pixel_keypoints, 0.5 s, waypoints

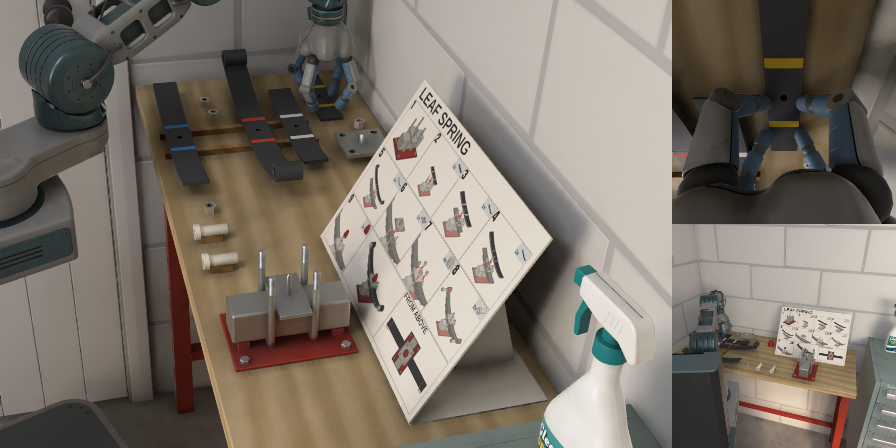R -24 -247 1962, -4 83 56, 87 31 -39, 53, tips 0 -36 157, 36 0 157, 0 36 157, -36 0 157. Base. Camera 913, 5 -83 -56

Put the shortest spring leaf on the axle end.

R490207490474288489500300492t500535481i449500466m500449466r551500466 B500500500
